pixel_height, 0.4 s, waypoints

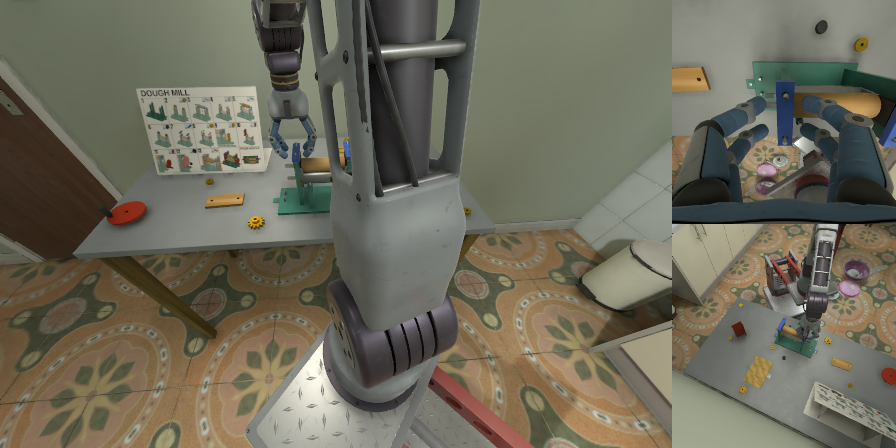R -110 303 560, 0 100 1, 99 0 12, 38, tips 19 -27 146, 18 27 146, -18 27 146, -18 -28 146. Base. Head -51 47. Camera 480, 0 73 68, 100 0 0

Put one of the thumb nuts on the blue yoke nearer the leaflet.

R294144190500499499504t500498500i500502500m500502501r500499501 B500500500 E501500
